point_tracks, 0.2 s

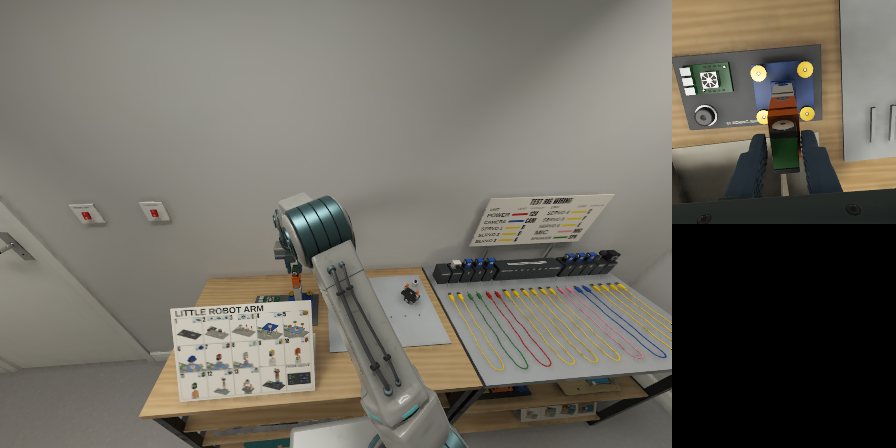R -151 166 823, 1 82 58, 100 -3 3, 28. Base. Camera 857, 0 -82 -57
0: (289.9, 243.4, 0.754)
1: (287.3, 268.5, 0.823)
2: (300.4, 268.1, 0.824)
base: (0.000, 0.000, 0.000)

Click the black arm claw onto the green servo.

0: (289.9, 239.0, 0.743)
1: (287.3, 264.8, 0.811)
2: (300.6, 264.4, 0.813)
